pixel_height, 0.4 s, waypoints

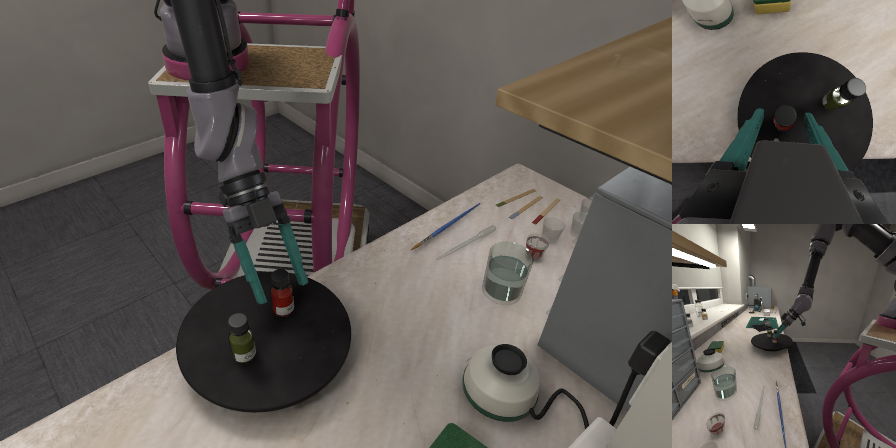R -85 565 553, 31 82 -48, -84 0 -55, 60. Camera 656, 0 63 78, 100 0 0

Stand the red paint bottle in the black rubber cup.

R281294073500500500466
